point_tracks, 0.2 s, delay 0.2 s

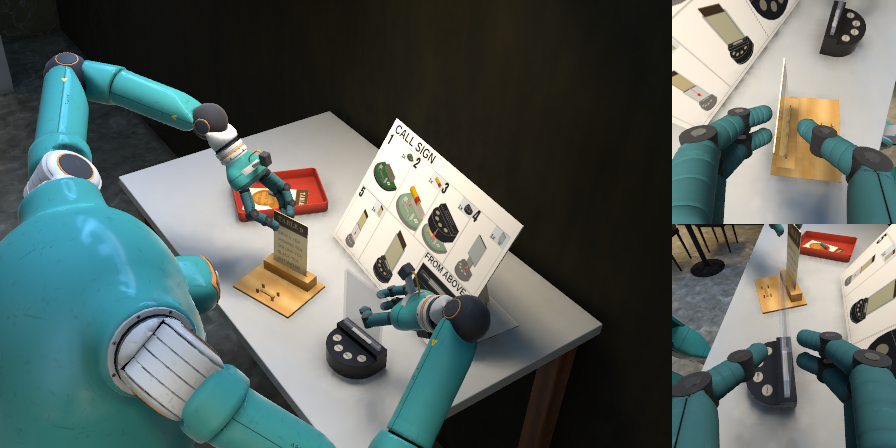R 72 143 1430, -54 0 84, 78 -39 49, 25, tips 0 -23 145, 12 19 146, -12 19 146. L -113 -13 1633, 57 80 19, -56 55 -62, 22, tips 0 21 145, 12 -18 147, -12 -18 147. Base. Camera 1134, 2 -79 -61
0: (418.5, 310.6, 1.329)
1: (366.2, 310.1, 1.419)
2: (385.5, 298.9, 1.441)
3: (0.000, -0.023, 0.145)
4: (0.012, 0.019, 0.146)
5: (-0.012, 0.019, 0.146)
10: (243.1, 168.1, 1.611)
11: (272.1, 222.4, 1.621)
12: (284.8, 211.1, 1.646)
13: (0.000, 0.021, 0.145)
14: (0.012, -0.018, 0.147)
15: (-0.012, -0.018, 0.147)
base: (0.000, 0.000, 0.000)

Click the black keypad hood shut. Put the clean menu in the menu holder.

0: (418.6, 310.6, 1.329)
1: (368.5, 308.8, 1.421)
2: (383.3, 300.1, 1.438)
3: (0.000, -0.018, 0.145)
4: (0.012, 0.013, 0.146)
5: (-0.012, 0.012, 0.147)
10: (242.9, 168.1, 1.611)
11: (274.0, 220.6, 1.625)
12: (282.7, 212.8, 1.642)
13: (0.000, 0.014, 0.145)
14: (0.012, -0.011, 0.147)
15: (-0.012, -0.009, 0.146)
